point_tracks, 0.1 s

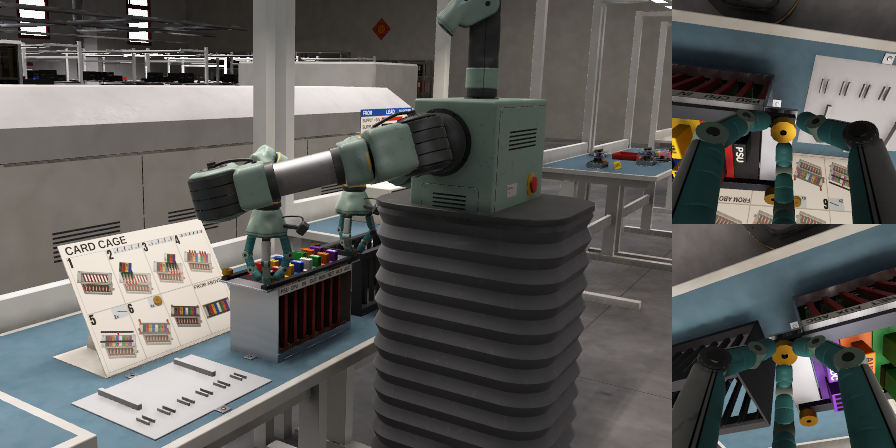R 44 61 1847, -2 98 20, -99 1 -15, 19, tips 0 -17 146, 16 9 146, -15 9 147. L -149 112 1575, -2 98 19, 4 19 -98, 30, tips 0 23 146, 20 -12 147, -20 -11 147. Base. Camera 627, 2 -98 -20
0: (353.1, 200.6, 1.823)
1: (359.7, 246.9, 1.850)
2: (344.5, 247.2, 1.844)
3: (0.000, -0.017, 0.146)
4: (0.016, 0.009, 0.146)
5: (-0.015, 0.009, 0.147)
10: (266.3, 220.4, 1.552)
11: (265.7, 277.7, 1.551)
12: (266.9, 271.7, 1.600)
13: (0.000, 0.023, 0.146)
14: (0.020, -0.012, 0.147)
15: (-0.020, -0.011, 0.147)
base: (0.000, 0.000, 0.000)

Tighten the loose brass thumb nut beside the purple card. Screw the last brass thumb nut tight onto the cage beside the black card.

0: (353.4, 200.8, 1.822)
1: (356.9, 247.1, 1.848)
2: (347.7, 247.3, 1.845)
3: (0.000, -0.007, 0.141)
4: (0.000, 0.002, 0.139)
5: (-0.001, 0.002, 0.139)
10: (266.3, 220.4, 1.552)
11: (265.7, 277.6, 1.551)
12: (267.0, 271.7, 1.599)
15: (-0.019, -0.011, 0.147)
